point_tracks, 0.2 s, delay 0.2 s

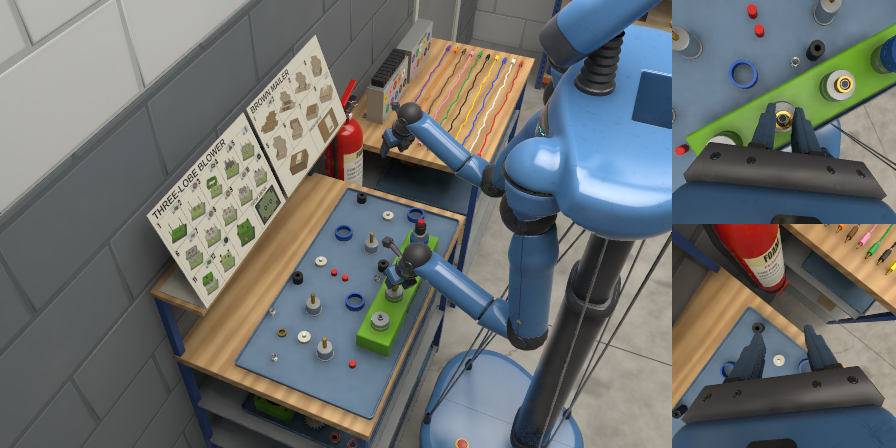R 185 -244 2098, -15 36 92, 91 -30 27, 55. L 168 166 1833, -18 37 91, 89 -34 31, 25. Base. Camera 1557, -2 -70 -71
0: (400.3, 131.0, 1.987)
1: (381.0, 152.1, 2.087)
2: (401.2, 145.9, 2.108)
10: (404.9, 268.0, 1.723)
11: (399.8, 277.8, 1.840)
12: (386.5, 283.5, 1.826)
base: (0.000, 0.000, 0.000)

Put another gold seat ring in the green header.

10: (404.7, 271.2, 1.733)
11: (398.8, 281.2, 1.848)
12: (387.4, 286.1, 1.836)
